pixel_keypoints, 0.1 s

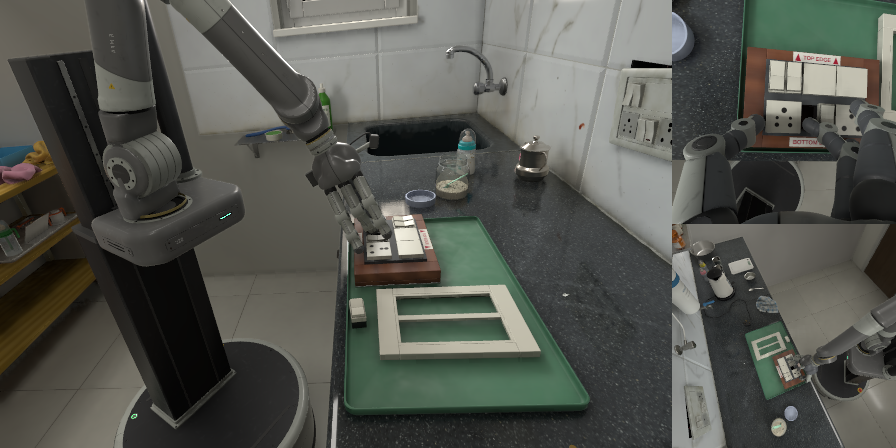R 71 -14 831, 53 79 32, -5 40 -91, 52, tips 0 -39 176, 30 95 176, 0 36 178, -30 102 174. Base. Camera 444, -9 -88 -46

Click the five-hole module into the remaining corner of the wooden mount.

R502411492530471496532492489t500500500i500524486m500500500r500519487
